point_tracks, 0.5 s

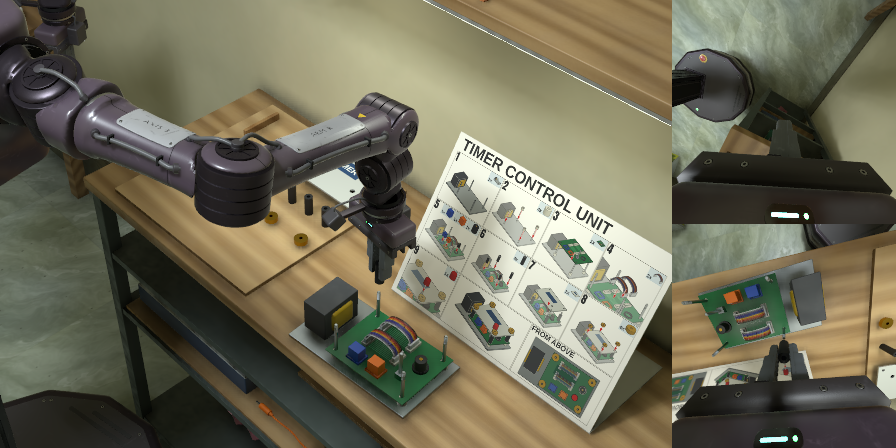R 70 69 1686, 0 74 67, -60 -54 60, 15. L -525 -300 2100, 0 75 66, 35 -62 70, 0. Base. Camera 1307, 0 -75 -66
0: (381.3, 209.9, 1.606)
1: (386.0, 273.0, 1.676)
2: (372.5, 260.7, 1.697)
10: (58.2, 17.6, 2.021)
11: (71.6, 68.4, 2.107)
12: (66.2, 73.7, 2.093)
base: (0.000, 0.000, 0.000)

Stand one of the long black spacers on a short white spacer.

0: (381.5, 218.5, 1.620)
1: (383.3, 278.6, 1.693)
2: (375.4, 271.5, 1.705)
10: (58.1, 17.6, 2.020)
11: (71.5, 68.4, 2.107)
12: (66.2, 73.7, 2.093)
